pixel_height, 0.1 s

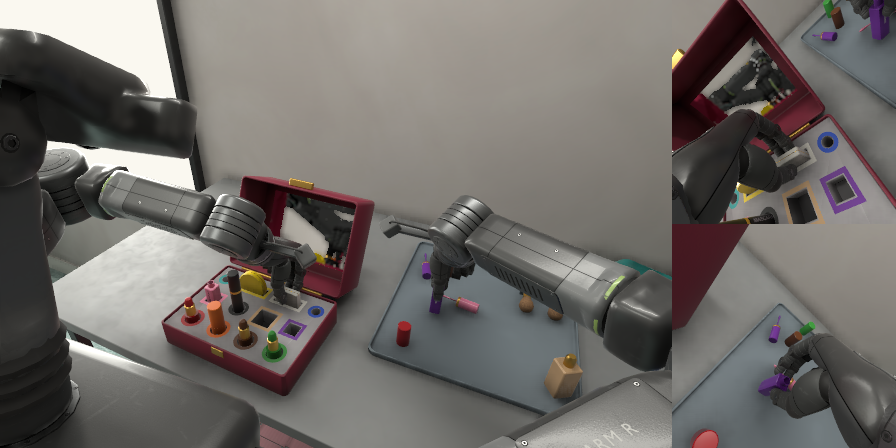R 187 492 566, 0 100 0, 29 0 96, 16, tips 16 31 124, 23 62 125, 6 62 125, -10 40 60, -21 40 54. L -87 492 555, -3 100 1, -43 0 -90, 12, tips 15 -32 125, 24 -58 126, 6 -59 126, -10 -43 56, -22 -42 51. Base. Camera 559, 0 53 85, 100 0 0

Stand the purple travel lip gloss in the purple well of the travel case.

R429282085500501500486t501511497i499496499m500494498r500500499l500501498 L286286080500500500504t500502499i500497500m500498499r500500500l500500500 B500500500
